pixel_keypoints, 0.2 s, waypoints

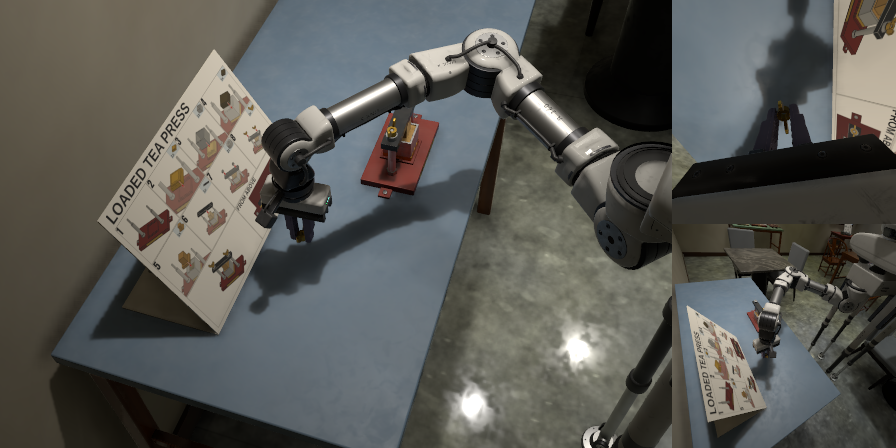R -61 16 1342, 6 62 78, -95 -19 23, 17. Base. Camera 1127, -6 -62 -78

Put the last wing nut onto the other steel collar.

R468398486480470488469467485 B500500500
